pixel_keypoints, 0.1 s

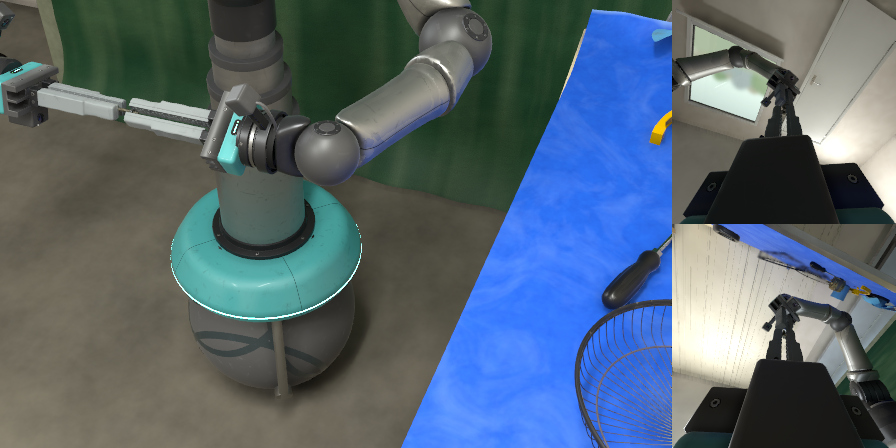R -257 -132 1049, 93 23 -28, 35 -42 84, 6. L -223 -125 1038, -94 -22 27, -29 92 -27, 6. Camera 823, -2 -73 -68

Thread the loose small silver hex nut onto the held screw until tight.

R189296500272336506280316495 L399365501300342498308327504
